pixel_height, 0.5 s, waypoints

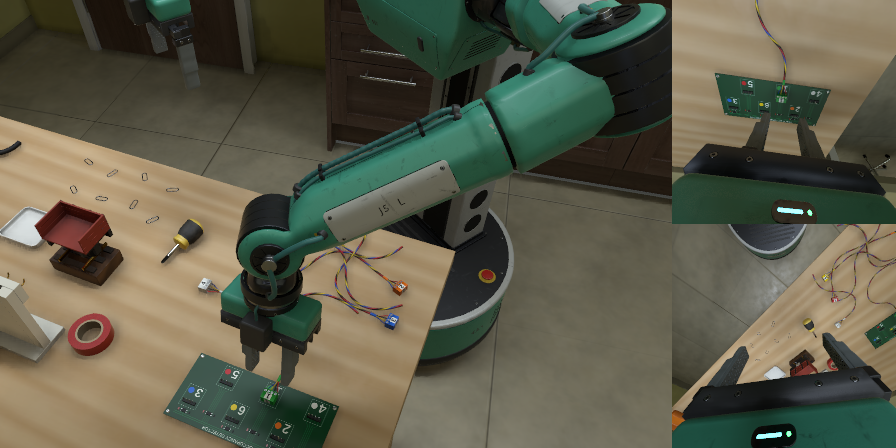R -245 464 751, 0 100 0, 56 0 -83, 110. L -87 654 347, -9 97 -21, 91 -1 -41, 40. Camera 750, 0 74 67, 100 1 0

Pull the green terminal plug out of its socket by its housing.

R174060286500500500500 L263379068498495502500
